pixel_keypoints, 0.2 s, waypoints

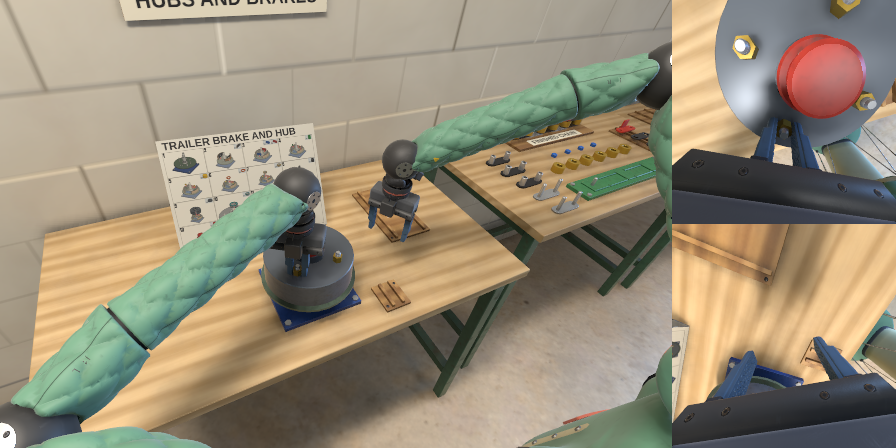R 133 14 963, -6 75 66, 86 37 -34, 80. L -83 98 816, -6 75 66, 99 14 -7, 20. Base. Camera 757, 6 -75 -66

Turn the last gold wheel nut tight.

R558451500 L461504500473565504448565496 B500500500
